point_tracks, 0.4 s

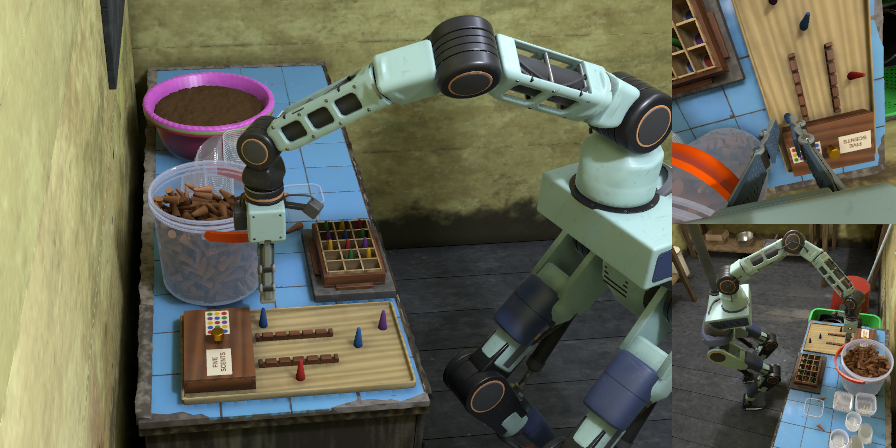R -119 107 1712, -2 84 54, 14 54 -83, 20. Base. Camera 1109, 3 -84 -54
0: (264.1, 227.1, 1.647)
1: (264.6, 278.8, 1.729)
2: (266.6, 292.8, 1.695)
base: (0.000, 0.000, 0.000)

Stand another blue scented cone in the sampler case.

0: (259.7, 233.9, 1.646)
1: (259.8, 285.6, 1.727)
2: (261.7, 299.5, 1.694)
